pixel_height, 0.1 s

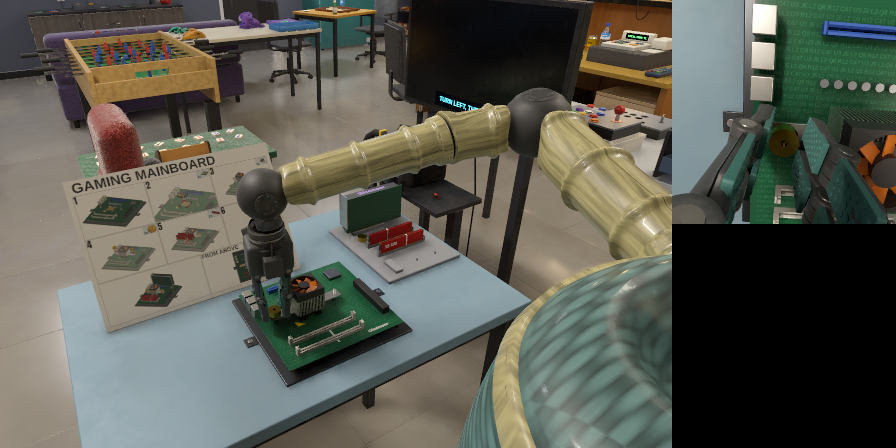R -125 585 727, 0 100 0, 95 0 31, 27. Base. Camera 651, -1 49 87, 100 1 0

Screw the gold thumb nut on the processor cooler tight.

R272304066500450500500 B500500500
